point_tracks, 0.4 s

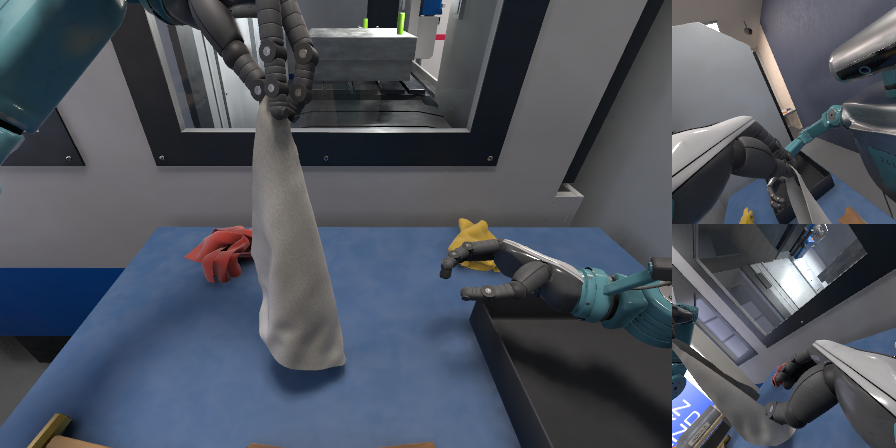R 159 70 401, -96 23 -15, -25 -57 78, 30, tips 15 24 124, 21 69 125, 4 70 125. L -49 -98 259, 33 94 12, -89 27 36, 0, tips 12 -46 124, 21 -50 126, 4 -53 126. Base. Head 0 36. Camera 469, 0 -81 -58
0: (540.7, 255.4, 0.419)
1: (471.2, 292.5, 0.381)
2: (449.0, 264.9, 0.421)
3: (0.015, 0.024, 0.124)
4: (0.021, 0.069, 0.125)
5: (0.004, 0.070, 0.125)
10: (221.8, -46.8, 0.245)
11: (265.8, 109.0, 0.263)
12: (285.8, 99.3, 0.256)
13: (0.012, -0.046, 0.124)
14: (0.021, -0.050, 0.126)
15: (0.004, -0.053, 0.126)
base: (0.000, 0.000, 0.000)
head: (-0.001, 0.621)

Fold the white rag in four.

0: (541.4, 259.2, 0.417)
1: (472.7, 296.5, 0.378)
2: (449.8, 268.4, 0.417)
5: (0.004, 0.071, 0.125)
10: (230.2, -47.8, 0.241)
11: (264.4, 112.2, 0.258)
12: (283.5, 103.4, 0.248)
13: (0.019, -0.078, 0.109)
14: (0.018, -0.029, 0.115)
15: (0.005, -0.041, 0.120)
